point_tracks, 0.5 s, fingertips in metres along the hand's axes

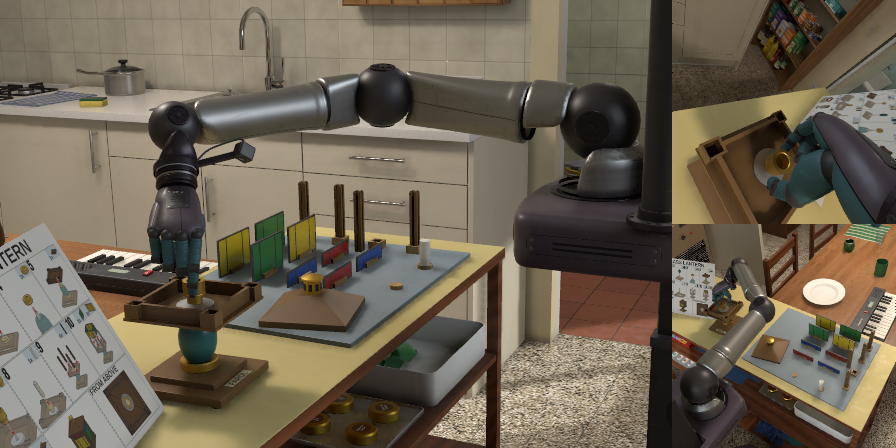R -204 83 1450, 3 97 24, 12 24 -96, 22, tips 15 21 124, 15 72 125, 6 44 74, -10 40 66, -21 40 59. Base. Camera 1460, -3 -97 -26
0: (186.1, 199.0, 1.421)
1: (191.9, 277.0, 1.470)
2: (191.6, 285.6, 1.430)
3 thumb: (0.015, 0.021, 0.124)
4 index: (0.015, 0.072, 0.125)
5 middle: (0.006, 0.044, 0.074)
6 ring: (-0.010, 0.040, 0.066)
7 little: (-0.021, 0.040, 0.059)
base: (0.000, 0.000, 0.000)

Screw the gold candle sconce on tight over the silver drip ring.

0: (186.1, 198.7, 1.421)
1: (191.2, 277.1, 1.469)
2: (194.0, 285.1, 1.430)
3 thumb: (0.015, 0.022, 0.124)
4 index: (0.015, 0.071, 0.125)
7 little: (-0.021, 0.039, 0.060)
